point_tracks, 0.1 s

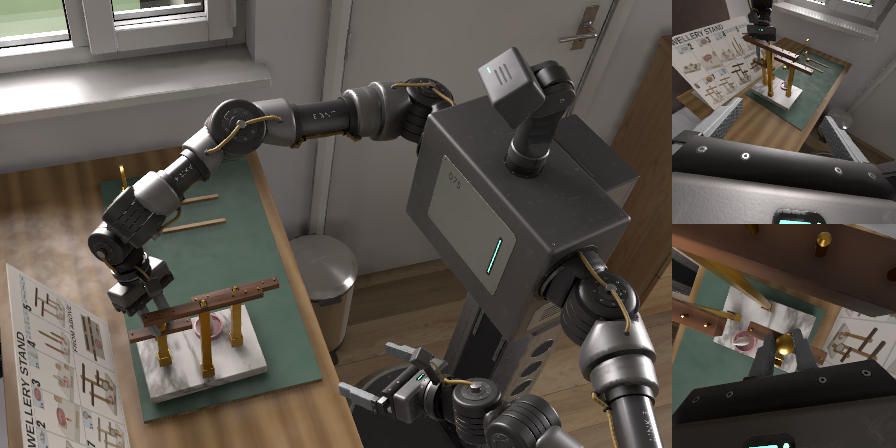R -332 189 1531, 26 79 55, -59 58 -56, 25. L 56 237 1314, -73 -17 66, 66 -44 61, 110. Base. Camera 1503, 9 -64 -76
0: (134.7, 274.8, 1.465)
1: (168.3, 315.1, 1.543)
2: (151.4, 330.6, 1.518)
10: (428.8, 391.4, 1.235)
11: (393.8, 347.5, 1.354)
12: (343.3, 391.1, 1.274)
base: (0.000, 0.000, 0.000)

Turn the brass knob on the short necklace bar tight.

0: (134.4, 274.3, 1.466)
1: (166.2, 316.3, 1.542)
2: (153.3, 328.2, 1.522)
10: (428.5, 390.2, 1.236)
11: (393.5, 346.5, 1.355)
12: (343.0, 389.9, 1.275)
